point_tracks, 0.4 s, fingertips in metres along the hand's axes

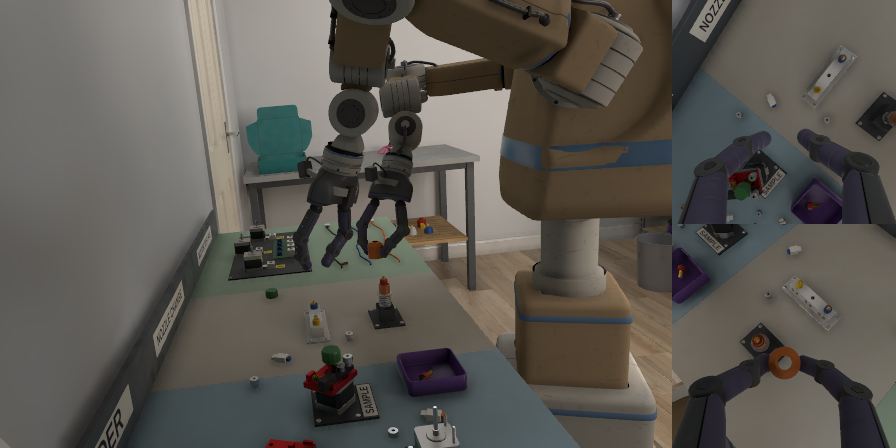R 76 46 1022, -25 96 -14, -75 -10 65, 21, tips 0 -19 145, 0 19 145. L -29 56 847, -23 92 32, 69 -7 72, 26, tips 0 22 146, 0 -21 146. Base. Camera 426, -8 -97 -25
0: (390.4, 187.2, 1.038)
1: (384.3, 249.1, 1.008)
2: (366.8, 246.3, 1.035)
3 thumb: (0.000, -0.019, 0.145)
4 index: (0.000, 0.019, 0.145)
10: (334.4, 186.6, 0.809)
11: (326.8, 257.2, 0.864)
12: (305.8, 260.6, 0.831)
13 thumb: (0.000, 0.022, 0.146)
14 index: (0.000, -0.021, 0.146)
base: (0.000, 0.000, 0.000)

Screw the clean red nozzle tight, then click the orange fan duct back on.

0: (396.6, 204.3, 1.002)
1: (389.3, 268.5, 0.975)
2: (376.8, 266.6, 0.990)
3 thumb: (0.000, 0.017, 0.123)
4 index: (0.000, -0.030, 0.110)
10: (329.8, 188.5, 0.784)
11: (316.1, 259.3, 0.841)
12: (296.3, 263.3, 0.805)
